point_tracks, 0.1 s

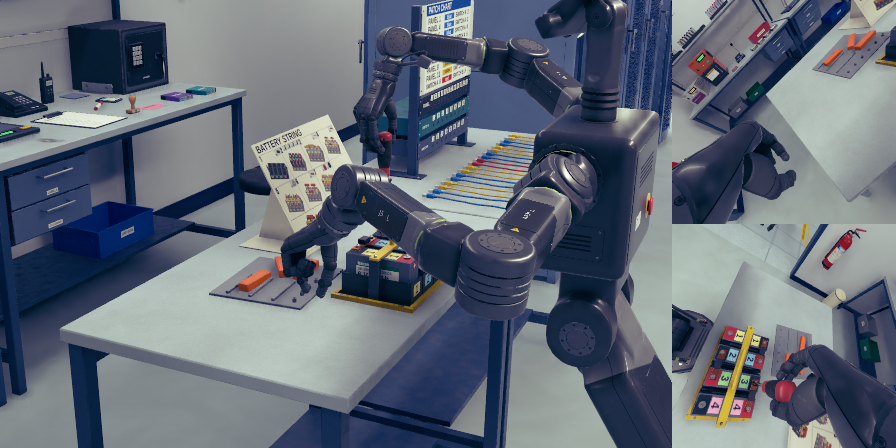R 109 -182 2089, 23 84 50, -69 50 -52, 29, tips 15 25 125, 23 68 125, 6 70 126, -10 41 65, -22 39 59. L -39 107 1563, 0 95 31, 81 18 -55, 6, tips 16 -32 124, 16 -62 126, 6 -43 74, -10 -40 66, -22 -39 59. Base. Camera 792, 0 -95 -31
0: (372.7, 93.2, 2.029)
1: (391.0, 136.8, 2.102)
2: (376.3, 146.7, 2.076)
3: (0.015, 0.025, 0.125)
4: (0.023, 0.068, 0.125)
5: (0.006, 0.070, 0.126)
6: (-0.010, 0.041, 0.065)
7: (-0.022, 0.039, 0.059)
10: (311.2, 218.7, 1.526)
11: (318.1, 288.5, 1.556)
12: (305.7, 285.1, 1.571)
13: (0.016, -0.032, 0.124)
14: (0.016, -0.062, 0.126)
15: (0.006, -0.043, 0.074)
16: (-0.010, -0.040, 0.066)
17: (-0.022, -0.039, 0.059)
base: (0.000, 0.000, 0.000)

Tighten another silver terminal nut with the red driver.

0: (368.5, 92.1, 2.044)
1: (390.2, 139.4, 2.092)
2: (376.6, 144.6, 2.087)
3: (0.016, 0.038, 0.121)
4: (0.023, 0.064, 0.124)
5: (0.006, 0.063, 0.123)
6: (-0.010, 0.041, 0.063)
7: (-0.021, 0.040, 0.056)
10: (311.4, 218.6, 1.526)
11: (318.2, 288.4, 1.556)
12: (305.7, 284.9, 1.571)
13: (0.015, -0.032, 0.124)
17: (-0.021, -0.039, 0.059)
